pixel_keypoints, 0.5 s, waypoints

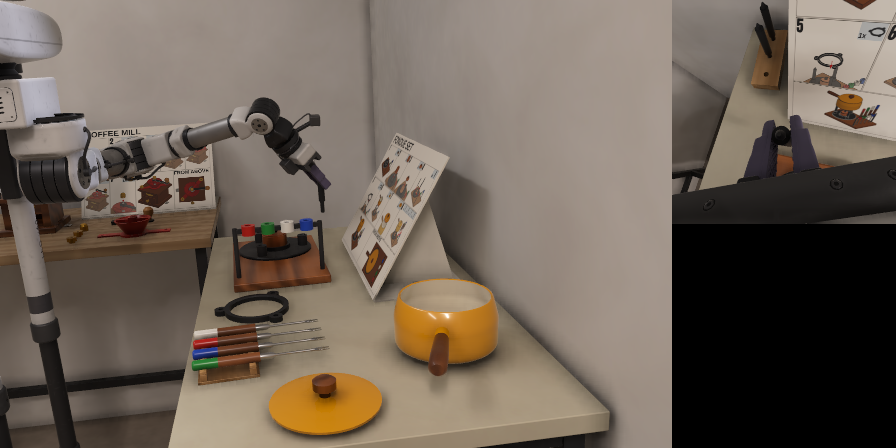R -32 -99 1511, 58 63 51, 52 19 -83, 15. Base. Camera 445, -6 -97 -25

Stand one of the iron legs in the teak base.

R434408467461459470467461475 B500500500
